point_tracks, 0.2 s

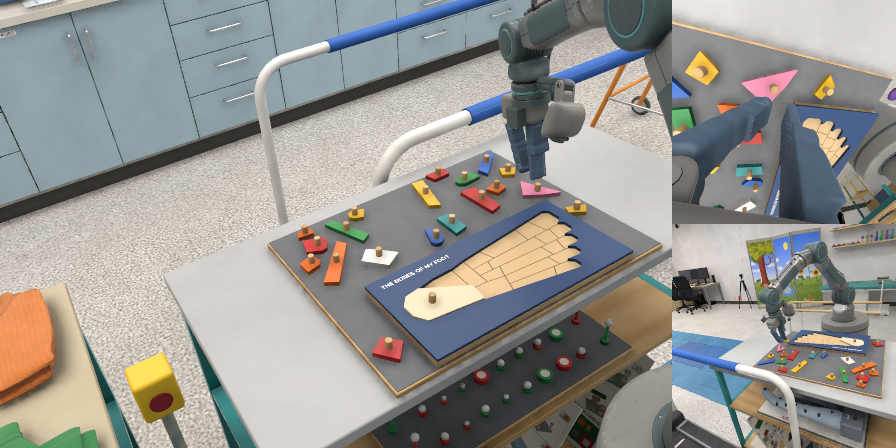R 381 -100 1158, 19 90 38, 39 29 -88, 17. Base. Camera 1508, -11 -81 -58
0: (530.2, 109.1, 1.112)
1: (528.2, 168.4, 1.174)
2: (541.4, 172.5, 1.142)
base: (0.000, 0.000, 0.000)

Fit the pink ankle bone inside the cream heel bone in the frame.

0: (531.4, 111.0, 1.122)
1: (529.4, 169.5, 1.184)
2: (542.2, 173.8, 1.152)
